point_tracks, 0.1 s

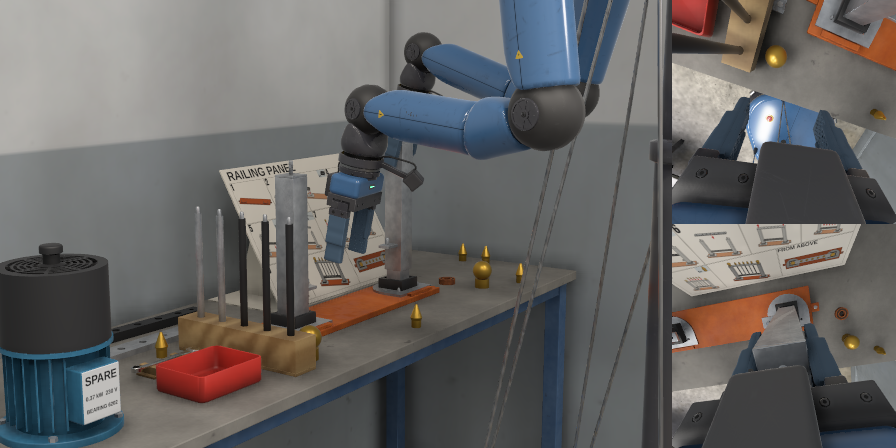R 123 -124 1983, -20 93 31, 60 -13 79, 45. L 16 39 1565, -15 96 25, 46 -15 88, 73. Base. Camera 483, -1 -99 -17
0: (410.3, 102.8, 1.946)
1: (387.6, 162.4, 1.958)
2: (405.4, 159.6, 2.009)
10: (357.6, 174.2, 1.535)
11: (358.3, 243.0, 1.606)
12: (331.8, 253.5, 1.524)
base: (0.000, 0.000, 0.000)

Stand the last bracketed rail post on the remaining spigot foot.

0: (410.1, 110.7, 1.947)
1: (388.9, 169.9, 1.963)
2: (403.9, 167.4, 2.006)
10: (357.8, 174.1, 1.534)
11: (358.5, 242.9, 1.605)
12: (332.0, 253.5, 1.524)
